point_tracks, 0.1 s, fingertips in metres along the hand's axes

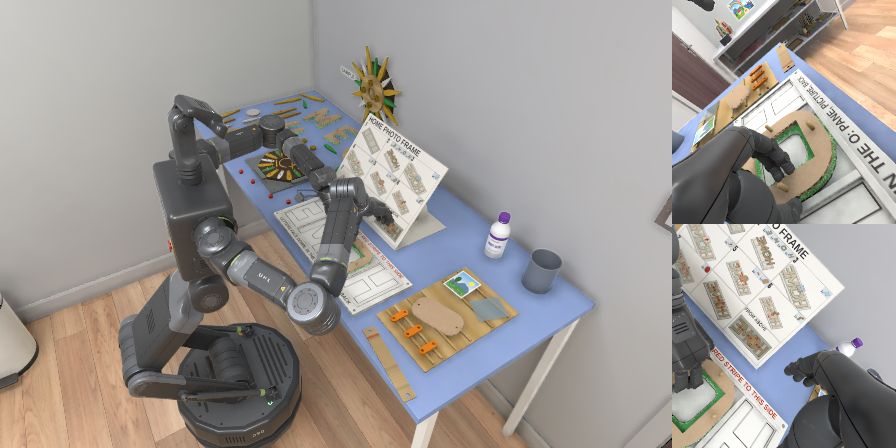R 90 12 1282, -1 75 66, 70 -47 54, 96, tips 15 -12 123, 21 106 124, 4 106 125, -13 107 122, -28 104 102. L 7 64 1496, 4 80 59, -51 -49 70, 25, tips 15 -27 124, 24 -67 125, 6 -67 125, -10 -43 56, -22 -42 51. Base. Camera 1068, 0 -75 -66
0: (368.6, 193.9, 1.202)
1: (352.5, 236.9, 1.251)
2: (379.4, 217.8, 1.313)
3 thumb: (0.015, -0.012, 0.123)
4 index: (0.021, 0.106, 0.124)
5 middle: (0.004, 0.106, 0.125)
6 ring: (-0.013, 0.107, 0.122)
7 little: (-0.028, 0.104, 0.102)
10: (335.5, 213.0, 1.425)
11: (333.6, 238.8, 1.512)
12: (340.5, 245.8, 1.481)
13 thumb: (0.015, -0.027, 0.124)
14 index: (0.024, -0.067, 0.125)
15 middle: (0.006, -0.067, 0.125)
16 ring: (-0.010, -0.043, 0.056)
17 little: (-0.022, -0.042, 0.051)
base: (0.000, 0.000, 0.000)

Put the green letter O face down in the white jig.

0: (368.5, 193.9, 1.203)
1: (352.5, 236.9, 1.251)
2: (379.4, 217.7, 1.313)
10: (335.7, 213.2, 1.426)
11: (334.8, 240.1, 1.508)
12: (339.5, 244.8, 1.486)
13 thumb: (0.017, -0.044, 0.119)
14 index: (0.023, -0.058, 0.123)
15 middle: (0.006, -0.058, 0.122)
